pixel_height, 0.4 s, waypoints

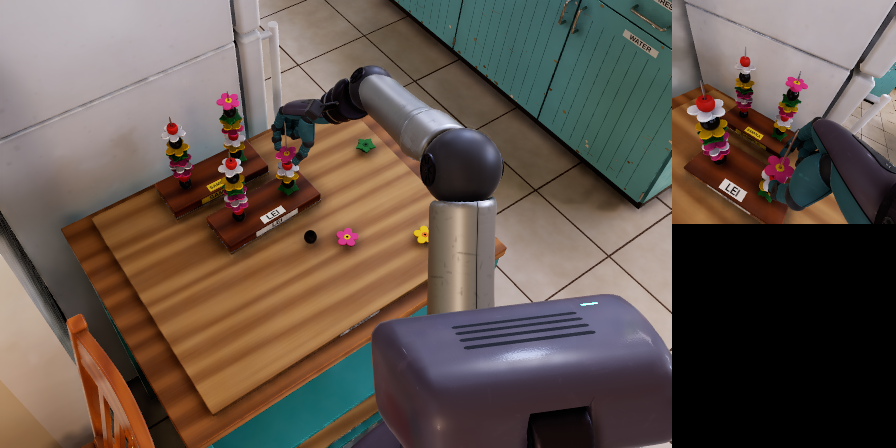R -72 981 884, -29 92 -24, -71 -4 70, 21, tips 14 21 124, 15 69 125, 6 44 66, -10 42 59, -22 40 54. Base. Camera 1141, 2 81 59, 100 -2 0

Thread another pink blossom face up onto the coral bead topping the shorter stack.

R286154150500500500485t502506500i501494499r500500500l500499501
